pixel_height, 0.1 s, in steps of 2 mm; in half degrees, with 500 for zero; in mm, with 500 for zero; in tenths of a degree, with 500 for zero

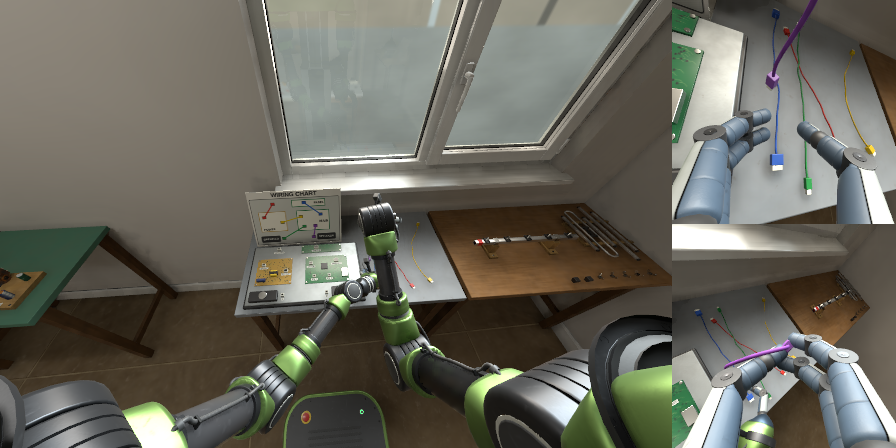R 188 561 505, 65 60 47, 76 -47 -45, 0, tips 0 -5 143, 12 13 148, -12 -2 142. L 161 827 478, 24 67 70, 95 -32 -3, 28, tips 0 23 145, 12 -22 147, -12 -22 146. Base. Camera 1668, 0 74 67, 100 0 0

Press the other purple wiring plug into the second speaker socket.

R391223553t500526483i500469484m500488492 L367273421511490492500t500500500i500500500m500501500
